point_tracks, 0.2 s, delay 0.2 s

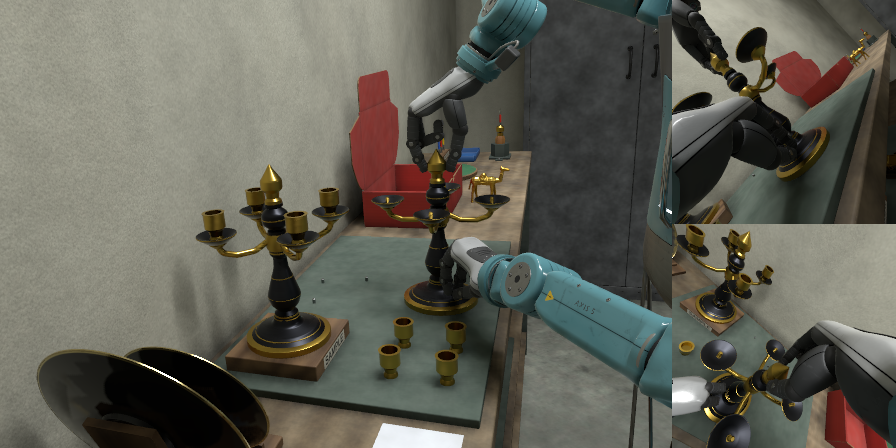R 149 -90 838, 9 95 29, -94 -2 35, 13, tips 15 27 125, 15 66 126, 6 45 64. L 181 97 851, -16 57 81, 31 80 -50, 0, tips 15 -41 124, 22 -51 125, 4 -49 125. Camera 408, -8 -95 -30
0: (432.6, 78.5, 0.802)
1: (446.7, 161.6, 0.832)
2: (424.6, 162.0, 0.843)
3: (0.015, 0.027, 0.125)
4: (0.015, 0.066, 0.126)
5: (0.006, 0.045, 0.064)
10: (485.5, 244.6, 0.754)
11: (458.6, 293.3, 0.846)
12: (453.0, 281.8, 0.856)
13: (0.015, -0.041, 0.124)
14: (0.022, -0.051, 0.125)
15: (0.004, -0.049, 0.125)

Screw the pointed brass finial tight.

0: (432.7, 78.5, 0.802)
1: (439.0, 162.9, 0.829)
2: (432.1, 160.8, 0.847)
3: (0.017, 0.041, 0.121)
4: (0.016, 0.056, 0.122)
5: (0.006, 0.045, 0.063)
10: (485.4, 244.8, 0.754)
11: (458.5, 293.5, 0.846)
12: (452.9, 282.0, 0.856)
13: (0.016, -0.044, 0.123)
14: (0.021, -0.049, 0.124)
